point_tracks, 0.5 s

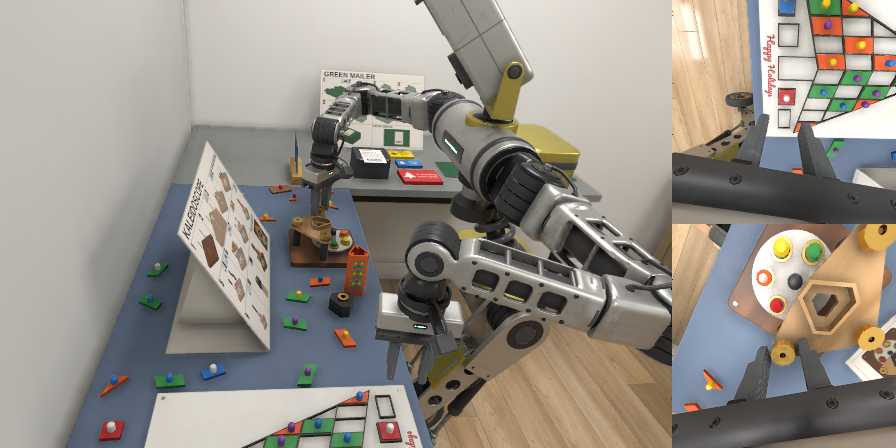R -42 -42 1256, -9 86 49, -58 36 -73, 33. L 103 214 703, -8 87 49, -99 -12 3, 35. Base. Camera 675, 9 -87 -49
0: (322.5, 164.2, 1.197)
1: (324.9, 203.6, 1.276)
2: (312.8, 210.4, 1.237)
10: (419.9, 305.8, 0.644)
11: (387.1, 368.2, 0.704)
12: (424.6, 372.9, 0.702)
base: (0.000, 0.000, 0.000)

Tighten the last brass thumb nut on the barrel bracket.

0: (322.7, 164.0, 1.197)
1: (315.0, 202.2, 1.276)
2: (323.5, 211.4, 1.236)
